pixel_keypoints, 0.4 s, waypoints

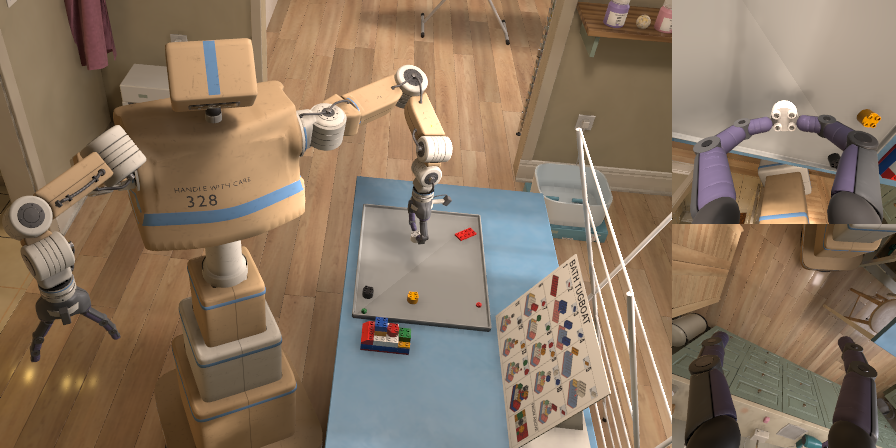R -499 231 1317, -5 75 66, 92 -23 33, 126, tips 0 -74 146, 0 74 147. L 233 34 2000, -4 75 66, 23 65 -72, 25, tips 0 22 130, 0 -20 130. Base. Camera 1431, 5 -75 -66

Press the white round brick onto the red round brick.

R228615500201694500280662500i500500500 L576515434572568439570556435t500492496i500513494
